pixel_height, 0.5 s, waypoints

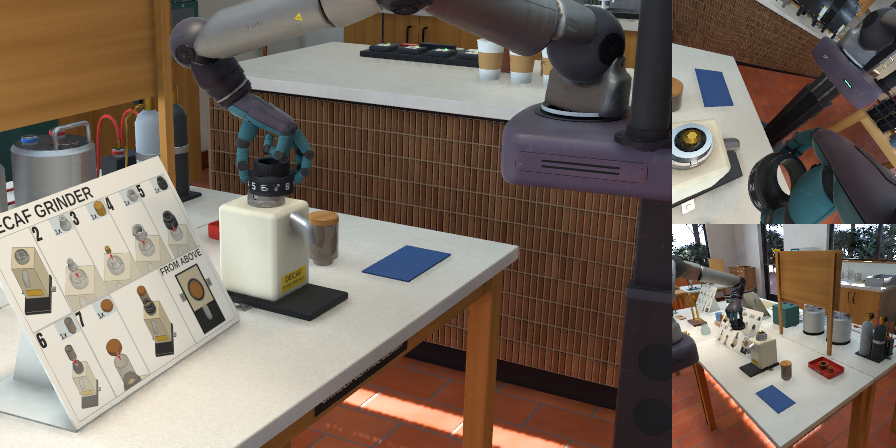R -98 421 1599, -1 100 0, 99 1 11, 67, tips 15 6 124, 24 88 125, 6 88 125, -10 42 56, -22 42 51. Base. Camera 675, 0 30 95, 100 -1 0

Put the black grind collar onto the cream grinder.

R267153268501370499486t501523498i499489499m500488498r500500500l501499501 B500500500
